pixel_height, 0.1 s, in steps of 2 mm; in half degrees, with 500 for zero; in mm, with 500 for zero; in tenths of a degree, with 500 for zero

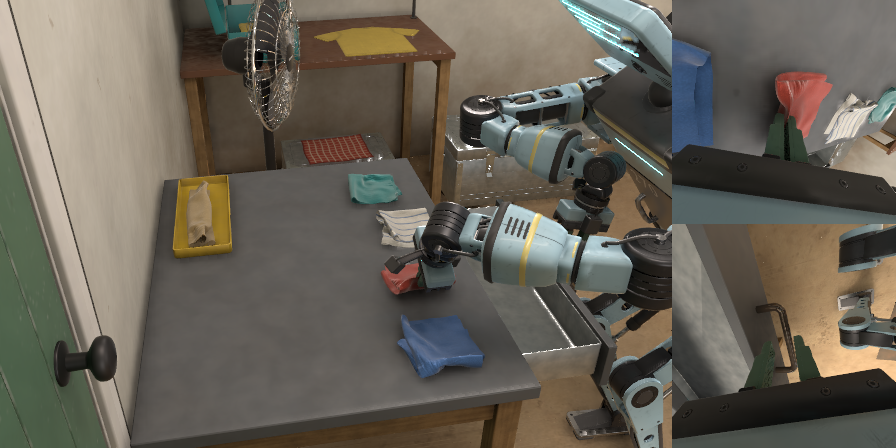R 497 824 1185, -23 97 -4, 96 23 17, 27. L 154 751 1001, -9 86 51, -15 -52 84, 3. Base. Camera 1554, -1 53 85, 100 2 0

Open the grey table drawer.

R563240378503498484503 L421268409491500498501 B500500500
